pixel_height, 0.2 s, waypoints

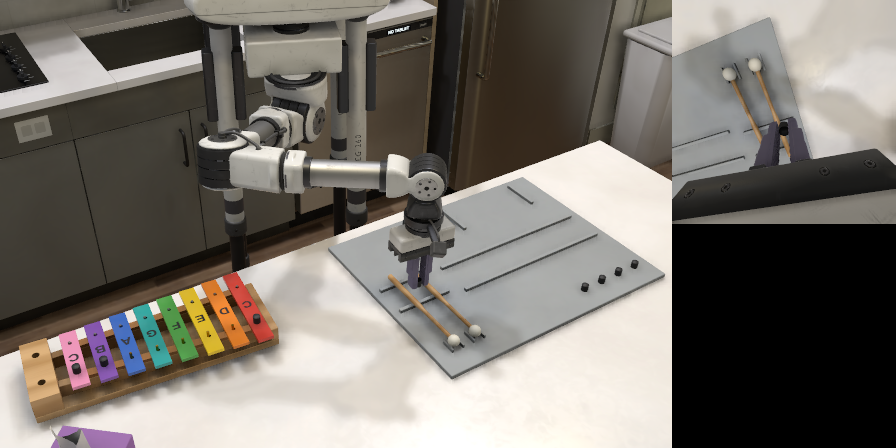R 151 925 1099, -1 100 -1, -90 -1 -43, 13. Base. Camera 1041, 0 59 81, 100 0 0

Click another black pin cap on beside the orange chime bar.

R387283115500500501487
